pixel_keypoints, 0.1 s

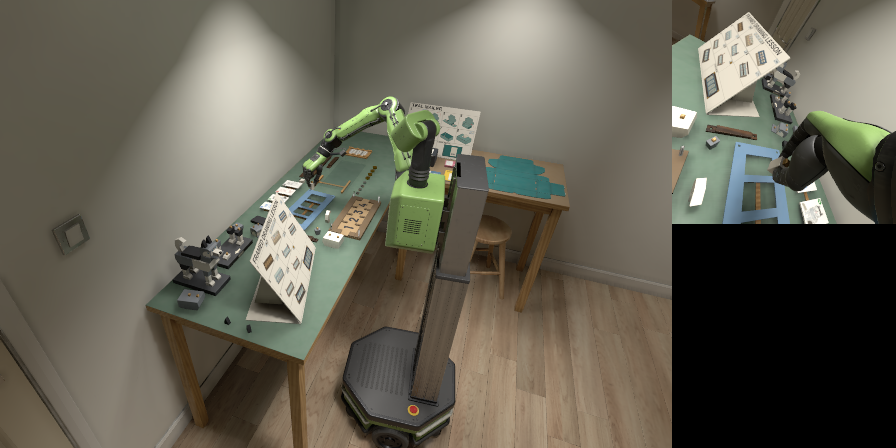R -109 -180 1834, -13 84 53, -77 25 -59, 4, tips 16 33 124, 16 59 126, 7 45 63, -10 42 56. Base. Camera 1072, 2 -82 -57

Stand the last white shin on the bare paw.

R478402501476439499474440503t501511497i502489497m500500500r500500500 B515500530
